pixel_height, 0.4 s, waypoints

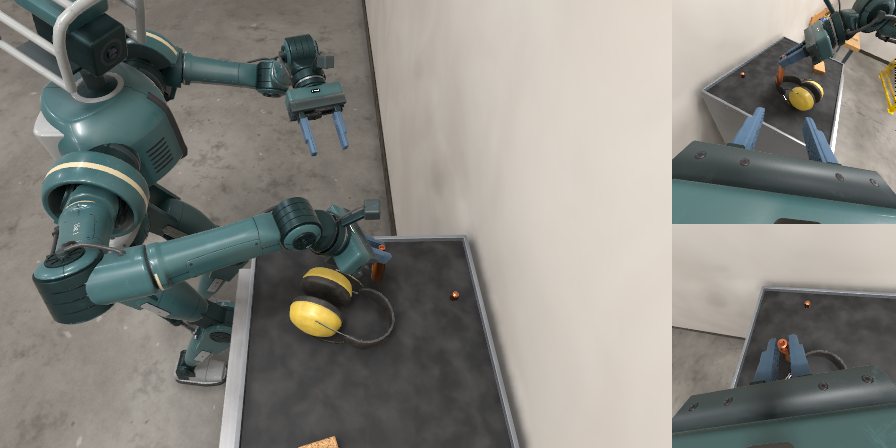R 82 690 484, 65 71 27, 39 -1 -92, 15. L -10 643 704, 29 45 -84, -94 -3 -34, 54. Camera 838, 1 78 62, 100 -1 0

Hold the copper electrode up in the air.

R379225133500479500485 L356184146514490502500
